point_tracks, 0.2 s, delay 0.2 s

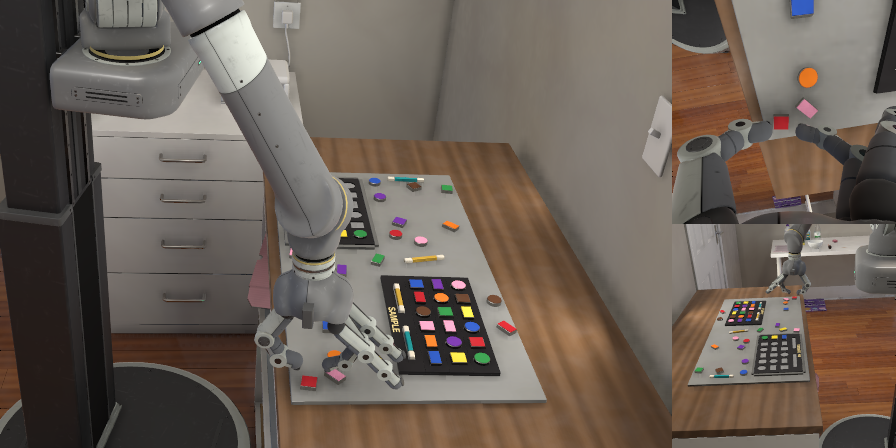R -35 212 1310, -2 86 52, 99 7 -8, 28, tips 0 -27 158, 30 125 157, 0 25 160, -30 125 157. Base. Camera 899, 8 -85 -52
0: (312.2, 300.2, 1.248)
1: (295.4, 364.1, 1.312)
2: (327.4, 366.8, 1.308)
3: (0.000, -0.027, 0.158)
4: (0.030, 0.125, 0.157)
5: (0.000, 0.025, 0.160)
6: (-0.030, 0.125, 0.157)
base: (0.000, 0.000, 0.000)

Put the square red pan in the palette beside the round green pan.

0: (311.7, 303.0, 1.244)
1: (295.2, 367.3, 1.307)
2: (327.1, 370.0, 1.303)
6: (-0.030, 0.124, 0.157)
